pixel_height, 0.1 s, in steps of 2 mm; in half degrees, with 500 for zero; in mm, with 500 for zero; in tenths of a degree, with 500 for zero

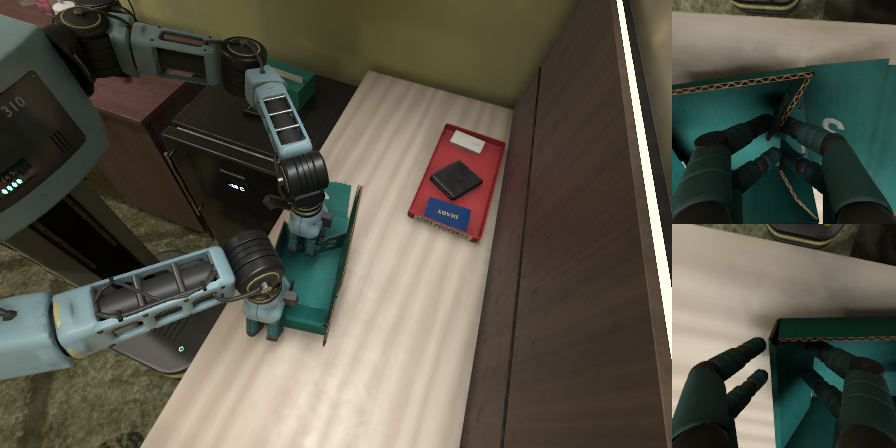R -91 621 191, 1 100 0, 20 0 98, 37, tips 19 -25 131, 19 28 131, -19 28 131, -19 -25 131. L -29 635 355, 3 100 -2, 33 2 94, 0, tips 19 -2 127, 19 -17 130, -19 -9 127, -19 5 125. Base. Camera 1534, 4 84 54, 100 -4 0

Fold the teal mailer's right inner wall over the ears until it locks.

R273309470500500500486t500505499i500490498m500489498r500508498 L310242447501499500500t502485490i500519493m500515493r500489495 B500500500
